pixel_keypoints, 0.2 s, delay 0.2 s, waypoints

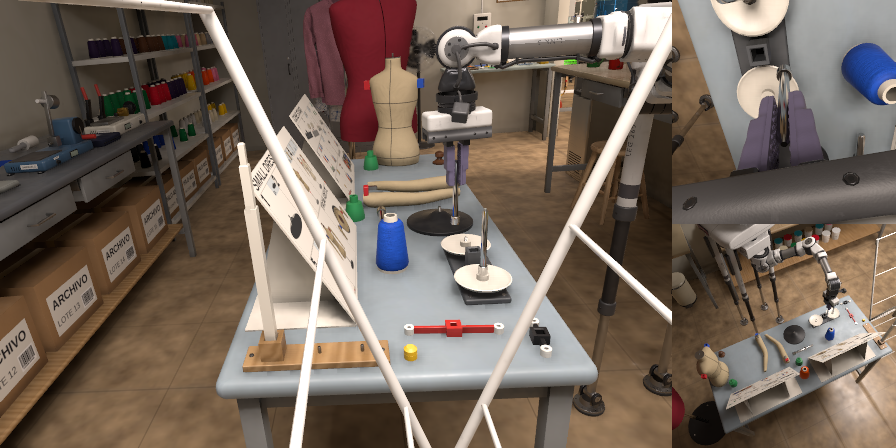R 218 -84 868, 9 92 38, -99 11 -3, 9. Base. Camera 467, -8 -92 -38

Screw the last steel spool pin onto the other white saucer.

R625331540629425542620427536 B501500500
